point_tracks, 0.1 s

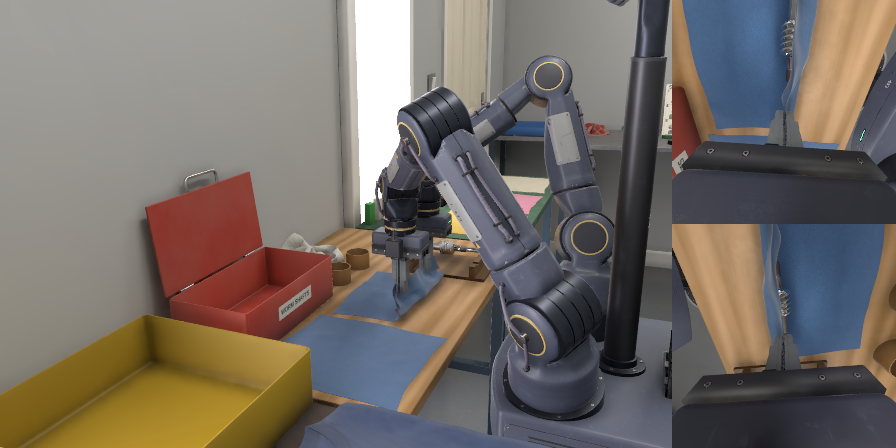R 206 92 1444, 4 96 27, -89 -10 45, 2. L 137 131 1320, 4 96 28, 89 10 -45, 2. Camera 560, -4 -96 -28
0: (424.3, 212.6, 1.411)
1: (428.7, 263.3, 1.439)
2: (419.7, 262.1, 1.449)
10: (399.3, 230.8, 1.286)
11: (404.8, 285.8, 1.314)
12: (394.9, 284.3, 1.325)

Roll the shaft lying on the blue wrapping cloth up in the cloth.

0: (423.0, 212.8, 1.412)
1: (427.0, 263.4, 1.440)
2: (418.8, 262.3, 1.449)
10: (397.5, 231.4, 1.288)
11: (403.3, 286.4, 1.316)
12: (392.8, 284.8, 1.327)
